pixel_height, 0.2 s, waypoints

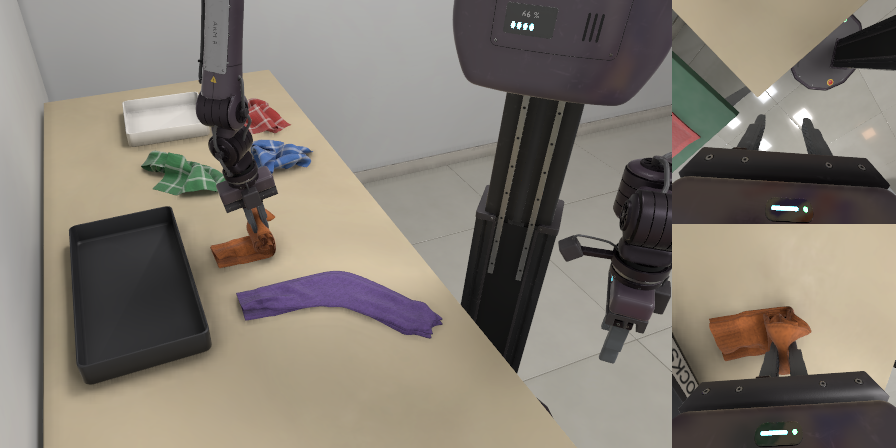R -163 738 992, 18 98 7, 91 -19 36, 12. L 390 622 566, 1 100 0, 39 0 92, 52. Base. Camera 803, 0 60 80, 100 0 0

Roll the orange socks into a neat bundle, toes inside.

R248226066510499475498 L609337181 B500500500
